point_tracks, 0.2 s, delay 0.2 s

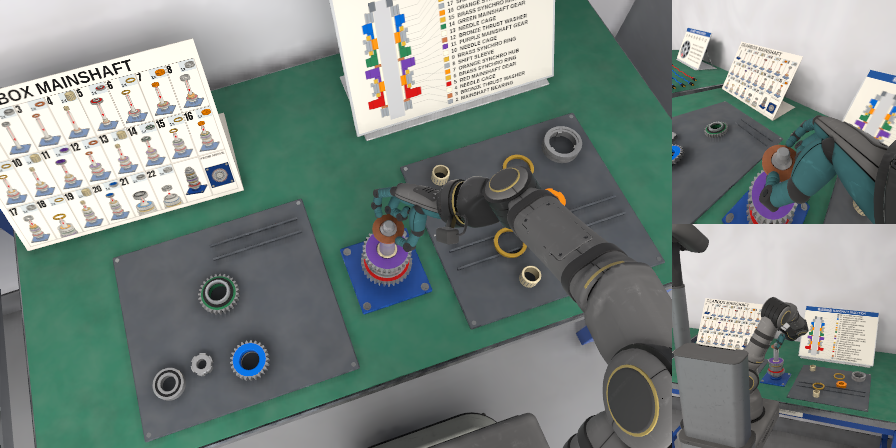R 77 10 879, -44 64 64, -55 -75 37, 27, tips 15 12 91, 13 66 92, 5 38 52. Base. Camera 983, -5 -42 -91
0: (428.3, 174.8, 0.803)
1: (394.8, 241.1, 0.870)
2: (376.8, 217.8, 0.888)
3: (0.015, 0.012, 0.091)
4: (0.013, 0.066, 0.092)
5: (0.005, 0.038, 0.052)
base: (0.000, 0.000, 0.000)

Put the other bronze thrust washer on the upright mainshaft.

0: (425.1, 187.0, 0.835)
1: (390.2, 246.4, 0.905)
2: (378.3, 230.9, 0.917)
3: (0.014, 0.017, 0.089)
4: (0.014, 0.060, 0.090)
